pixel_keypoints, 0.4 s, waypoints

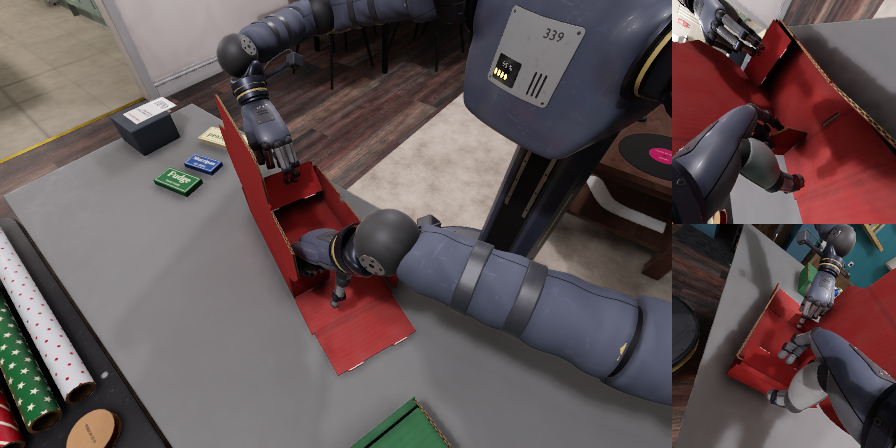R -103 -111 683, 9 72 69, 43 60 -68, 48, tips 15 16 125, 24 79 125, 6 78 125, -10 41 60, -22 40 54. L -24 93 560, -19 74 65, 53 63 -56, 49, tips 15 -3 124, 15 -91 126, 6 -44 74, -10 -40 66, -21 -39 59. Base. Camera 526, -5 -66 -75

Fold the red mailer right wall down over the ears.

R432329416439399442453435426t500492500i500507500m500508501r500500505l501498505 L496476432495587439473541444t500501500i500500500m500500502r500500500l500500500 B500500500
